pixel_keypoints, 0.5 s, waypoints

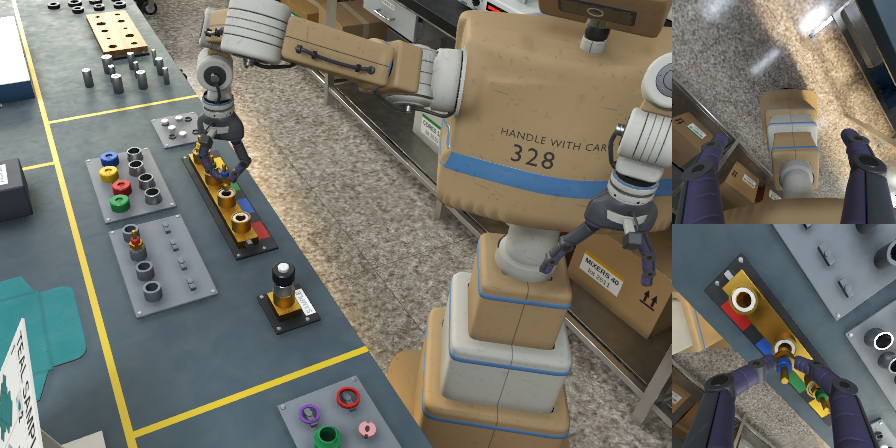R -228 -100 1285, -3 78 62, -97 -18 17, 16, tips 0 -17 145, 0 16 146. L 396 73 947, -3 78 63, -99 -12 10, 126, tips 0 75 146, 0 -74 147. Base. Camera 828, 4 -78 -63

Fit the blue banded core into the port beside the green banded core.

R384354503394431504385429502t500514494i500477490 L783476500709560500808579500 B500500500
